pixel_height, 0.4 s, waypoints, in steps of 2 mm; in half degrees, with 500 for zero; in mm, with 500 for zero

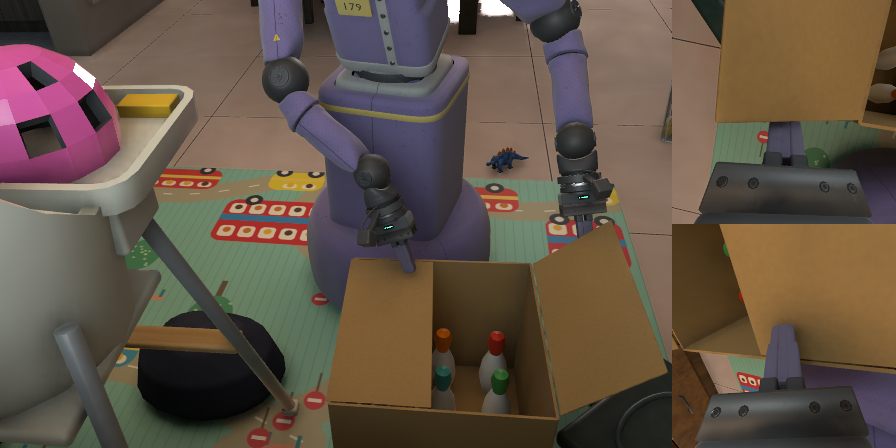R 77 711 832, 31 88 -36, -89 40 21, 0. L 378 679 820, 6 83 -56, -99 13 9, 0. Camera 1014, -4 59 80, 100 7 0

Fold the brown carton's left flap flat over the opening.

R407265149500500500500 L556216199501500507501
